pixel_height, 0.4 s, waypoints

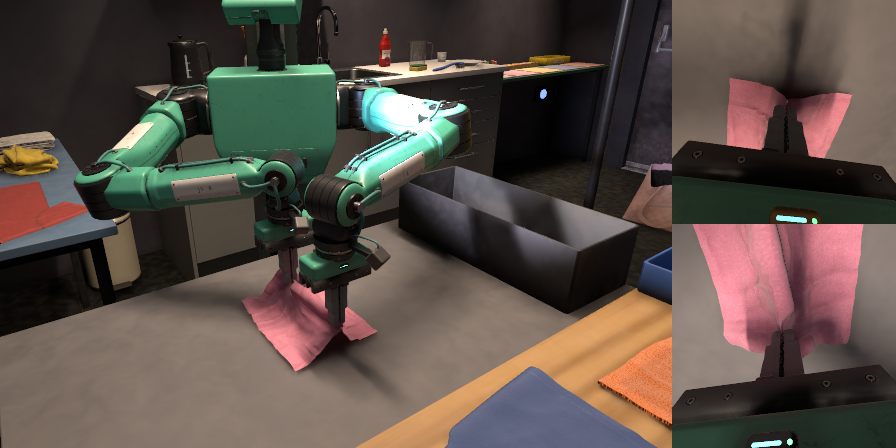R -99 477 852, 1 100 1, -83 1 -56, 2. L -8 475 707, -1 100 0, -83 -1 -56, 2. Base. Camera 534, -1 40 92, 100 2 0

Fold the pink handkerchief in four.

R292245117501501500498 L341281119501500500499 B500500500
